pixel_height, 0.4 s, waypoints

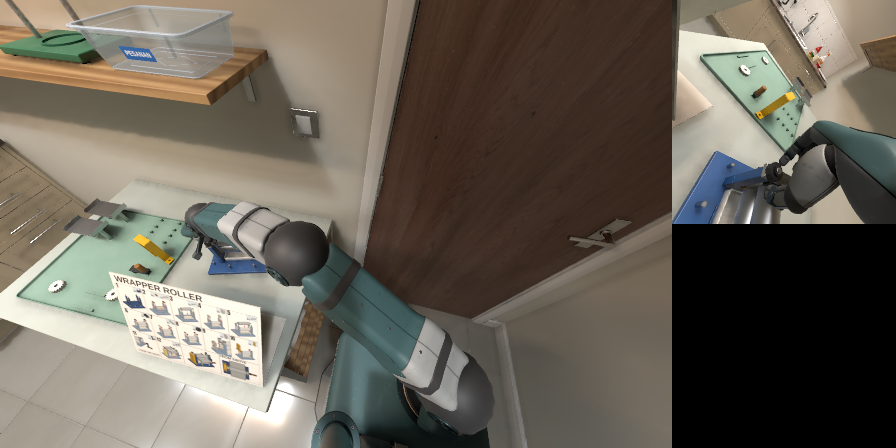R -435 645 411, 6 98 20, -95 -1 30, 19, tips 15 23 124, 15 71 126, 6 43 74. Base. Camera 803, 0 80 60, 100 0 0

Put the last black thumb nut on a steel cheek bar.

R207240158541457494500t500500500i500500500m500500499 B500500500
